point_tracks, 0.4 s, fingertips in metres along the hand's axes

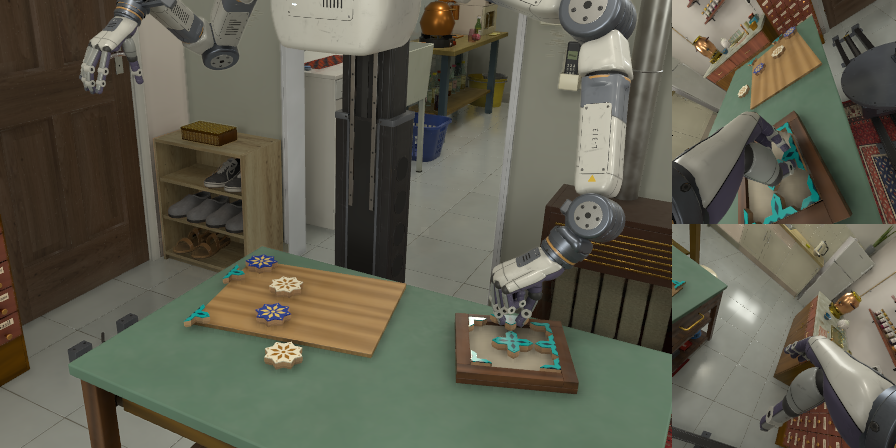R -471 -305 1498, -1 92 39, -54 32 -78, 96, tips 15 -12 123, 21 106 124, 4 106 125, -13 107 122, -28 104 102. L 291 157 1153, -1 92 40, 99 7 -12, 6, tips 15 -32 124, 16 -59 125, 7 -45 63, -10 -42 56, -22 -42 51. Base. Camera 631, 1 -92 -39
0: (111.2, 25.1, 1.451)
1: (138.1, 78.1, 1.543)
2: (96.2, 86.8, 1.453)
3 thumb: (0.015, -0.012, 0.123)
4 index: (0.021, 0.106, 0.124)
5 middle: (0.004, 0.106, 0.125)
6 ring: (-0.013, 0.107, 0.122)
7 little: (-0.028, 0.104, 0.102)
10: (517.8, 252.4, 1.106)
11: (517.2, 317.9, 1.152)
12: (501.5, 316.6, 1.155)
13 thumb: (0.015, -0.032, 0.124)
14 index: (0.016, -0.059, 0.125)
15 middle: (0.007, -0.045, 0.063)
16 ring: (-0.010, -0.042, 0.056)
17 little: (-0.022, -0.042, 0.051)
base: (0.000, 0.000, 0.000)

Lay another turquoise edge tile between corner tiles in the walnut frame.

0: (111.3, 25.1, 1.452)
1: (138.0, 78.0, 1.543)
2: (96.1, 86.8, 1.453)
10: (517.3, 257.3, 1.109)
11: (514.9, 321.9, 1.156)
12: (502.7, 320.8, 1.159)
13 thumb: (0.017, -0.047, 0.119)
14 index: (0.018, -0.044, 0.120)
15 middle: (0.006, -0.045, 0.063)
16 ring: (-0.011, -0.042, 0.056)
